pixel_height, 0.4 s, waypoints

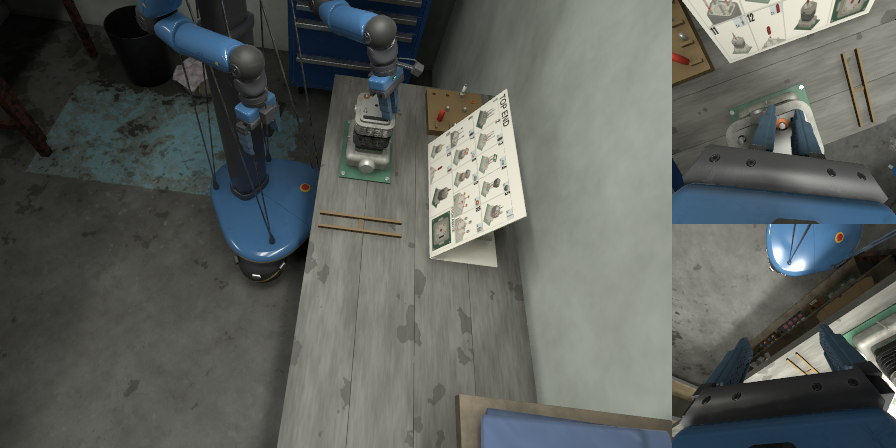R -126 853 763, 8 99 -6, 60 0 80, 94. L 217 836 867, 28 94 -20, -59 0 -81, 25. Base. Camera 1046, 7 86 51, 100 -8 0

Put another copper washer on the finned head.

R261137192 L398107223499493498504 B500500500
